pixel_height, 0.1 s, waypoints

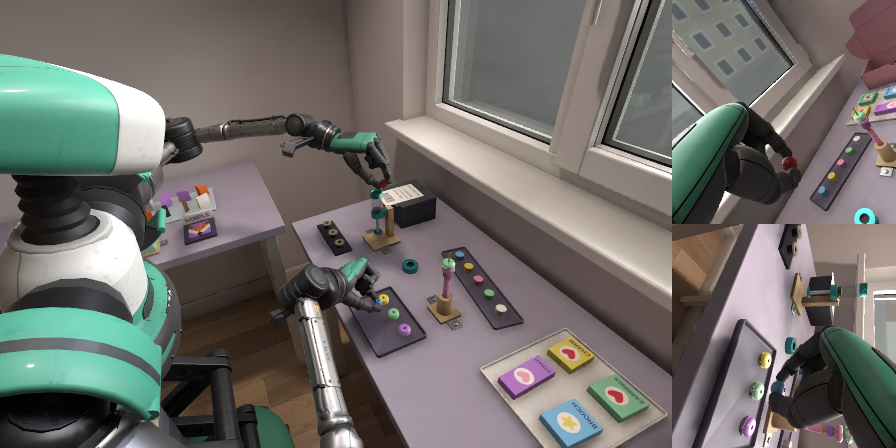R 18 542 489, 64 76 2, -4 0 100, 4, tips 15 33 124, 16 60 125, 7 45 63, -10 43 56, -22 42 51. L 59 371 672, 50 83 -25, -74 56 38, 5, tips 16 -32 124, 16 -59 126, 7 -45 63, -10 -43 56, -22 -42 51. Base. Camera 603, -6 57 82, 99 11 0

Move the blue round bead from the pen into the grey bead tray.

R373306044500500500496t501510497i501492497m500500500r500499500l500500500 L381180232500499501495t502486496i502514495m500500500r500500500l501501501 B500501500
